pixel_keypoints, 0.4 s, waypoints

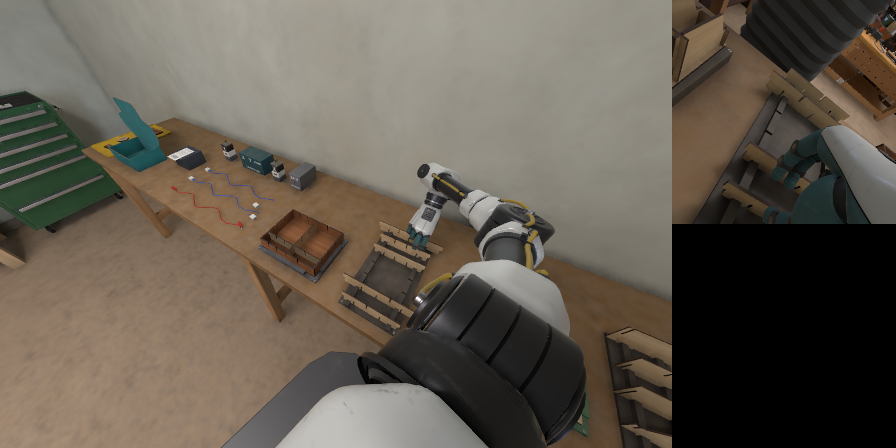R 296 66 783, 0 68 73, -57 60 -56, 25, tips 15 27 124, 24 67 126, 6 67 126, -10 40 66, -21 39 60. Base. Head -42 46. Camera 704, 0 -69 -73

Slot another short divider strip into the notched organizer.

R594496516585523517581539510t500499500m500500500r500500500l501500499 B500500500 E500500
